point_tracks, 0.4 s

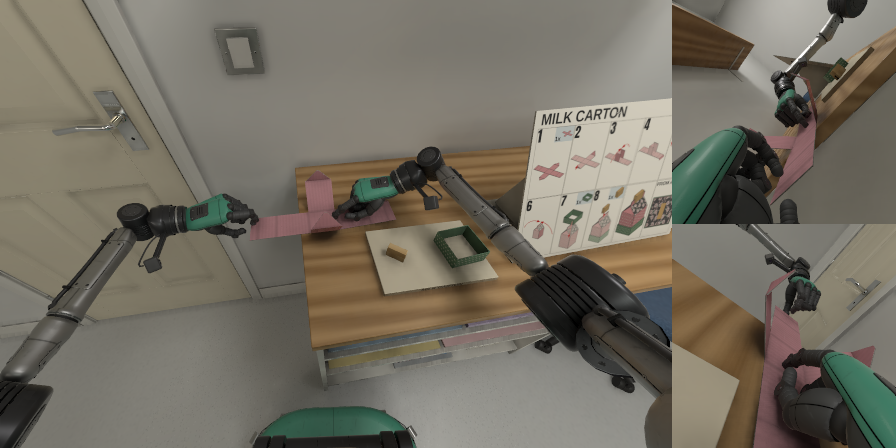R 51 -12 632, -31 64 71, -95 -17 -26, 0, tips 32 78 94, 29 110 121, 5 40 64, -10 38 59, -22 37 55. L -208 8 599, 58 26 77, -77 49 41, 14, tips 17 -27 107, 18 -67 108, 6 -44 74, -10 -40 66, -21 -39 59. Base. Head -2 41. Camera 450, 0 -67 -74
0: (374.0, 183.5, 0.547)
1: (358.1, 219.0, 0.634)
2: (350.9, 217.7, 0.629)
3: (0.032, 0.078, 0.094)
4: (0.029, 0.110, 0.121)
5: (0.005, 0.040, 0.064)
6: (-0.010, 0.038, 0.059)
7: (-0.022, 0.037, 0.055)
10: (201.4, 211.9, 0.507)
11: (246.2, 229.6, 0.606)
12: (254.8, 222.9, 0.592)
13: (0.017, -0.027, 0.107)
14: (0.018, -0.067, 0.108)
15: (0.006, -0.044, 0.074)
16: (-0.010, -0.040, 0.066)
17: (-0.021, -0.039, 0.059)
base: (0.000, 0.000, 0.000)
head: (-0.030, 0.709)

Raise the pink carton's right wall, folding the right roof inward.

0: (372.6, 186.0, 0.552)
1: (358.4, 221.0, 0.640)
2: (351.2, 219.8, 0.635)
3: (0.032, 0.078, 0.095)
4: (0.028, 0.099, 0.124)
10: (206.8, 212.7, 0.510)
11: (250.3, 230.4, 0.610)
12: (259.0, 223.5, 0.596)
15: (0.006, -0.044, 0.073)
head: (-0.033, 0.709)
